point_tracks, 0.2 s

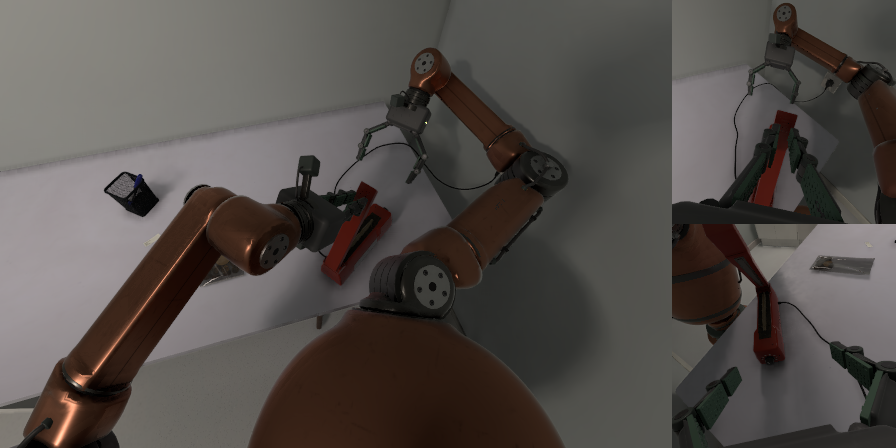R 126 -142 794, -38 87 32, -83 -47 29, 138. L 34 -44 579, 51 -23 83, 78 53 -33, 17. Camera 733, 0 -52 -85
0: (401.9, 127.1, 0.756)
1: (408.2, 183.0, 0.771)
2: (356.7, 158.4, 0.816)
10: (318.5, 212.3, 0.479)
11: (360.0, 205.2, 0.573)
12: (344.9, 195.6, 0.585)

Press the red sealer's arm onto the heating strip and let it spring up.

0: (402.0, 127.2, 0.756)
1: (408.2, 183.1, 0.771)
2: (356.7, 158.4, 0.816)
10: (319.9, 209.0, 0.476)
11: (357.9, 199.9, 0.572)
12: (349.7, 194.7, 0.579)
